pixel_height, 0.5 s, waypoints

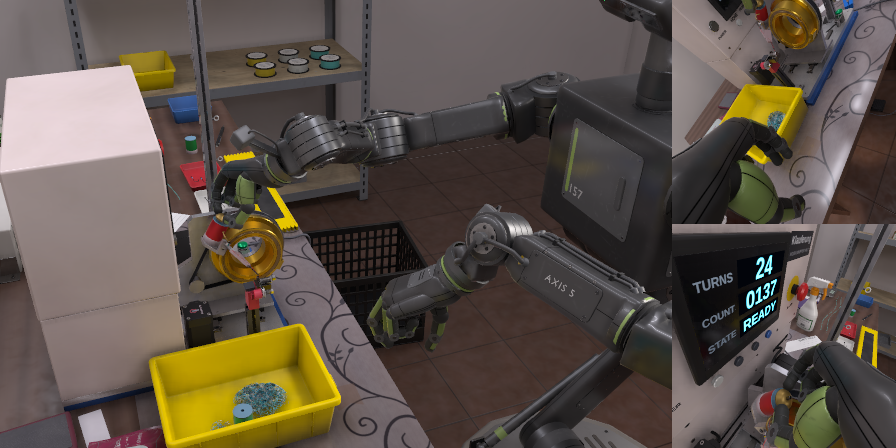R -184 589 988, -44 88 -18, -52 -8 85, 9, tips 17 30 106, 18 63 109, 6 45 66, -10 42 58, -22 41 53. L 103 669 795, 1 100 0, 96 0 -27, 42, tips 15 -19 125, 24 -76 126, 6 -76 126, -10 -40 66, -21 -39 60. Camera 811, 0 52 86, 100 0 0

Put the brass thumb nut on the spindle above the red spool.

R221220222500500500510t499494500i499509499m500499504r500500503l500500503 L409338141500500500499t500500500i500500500m500500500r500500499l500500500
